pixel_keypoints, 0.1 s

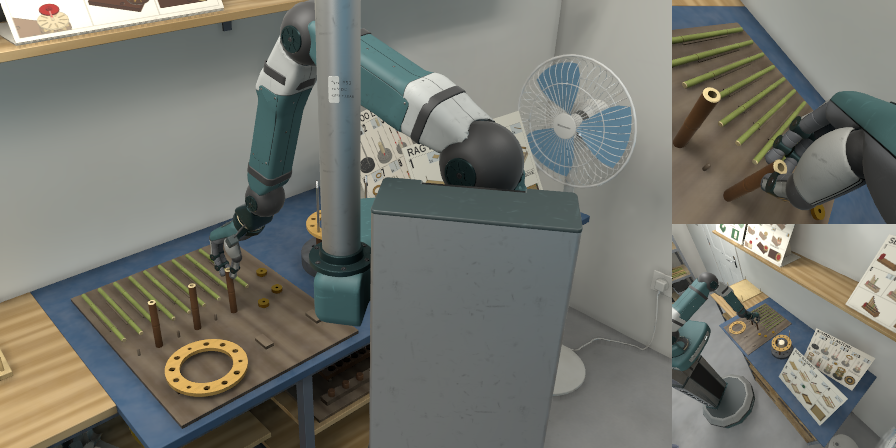R -227 100 1478, 2 87 48, -75 -31 58, 7, tips 15 36 124, 24 59 125, 6 57 125. Base. Camera 1764, -2 -88 -48

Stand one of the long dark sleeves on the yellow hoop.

R387491498396567499390562497t501508497i499495498m500495498
